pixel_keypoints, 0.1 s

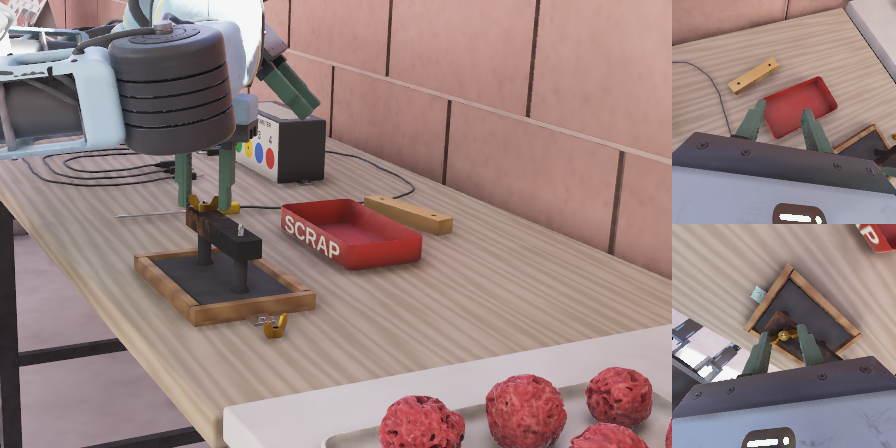R -152 -31 1247, -4 96 28, 98 9 -16, 37. L -40 -157 1427, 67 74 11, -14 27 -95, 50. Base. Camera 415, 4 -96 -28

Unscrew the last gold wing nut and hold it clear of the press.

R370306500341455501397463499 L408220500 B500500500
